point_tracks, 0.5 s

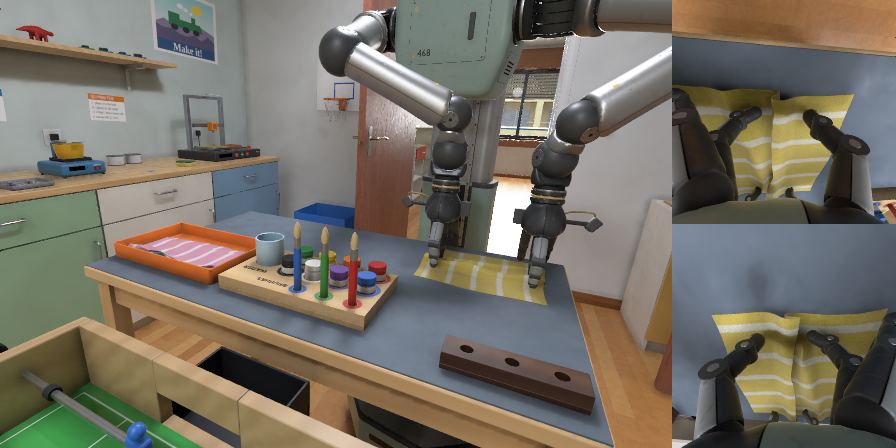R 232 73 809, -6 98 21, 46 -16 87, 48, tips 0 -32 145, 23 102 129, 0 34 147, -23 103 129. L 403 103 722, -6 98 21, -45 16 -88, 48, tips 0 32 145, 23 -101 130, 0 -34 147, -23 -99 132. Base. Camera 318, 2 -96 -29
0: (442.6, 203.2, 0.784)
1: (433.0, 258.7, 0.779)
2: (439.2, 251.4, 0.839)
3: (0.000, -0.032, 0.145)
4: (0.023, 0.102, 0.129)
5: (0.000, 0.034, 0.147)
6: (-0.023, 0.103, 0.129)
10: (542.9, 215.9, 0.697)
11: (532.9, 278.5, 0.692)
12: (531.5, 268.9, 0.752)
13: (0.000, 0.032, 0.145)
14: (0.023, -0.101, 0.130)
15: (0.000, -0.034, 0.147)
16: (-0.023, -0.099, 0.132)
base: (0.000, 0.000, 0.000)

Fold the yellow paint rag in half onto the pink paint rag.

0: (441.7, 204.8, 0.778)
1: (432.4, 260.0, 0.778)
2: (437.7, 254.0, 0.828)
4: (0.023, 0.103, 0.129)
5: (0.000, 0.031, 0.147)
10: (542.9, 218.0, 0.693)
11: (533.0, 281.0, 0.687)
12: (531.5, 271.1, 0.748)
14: (0.023, -0.102, 0.130)
15: (0.000, -0.035, 0.148)
16: (-0.023, -0.103, 0.129)
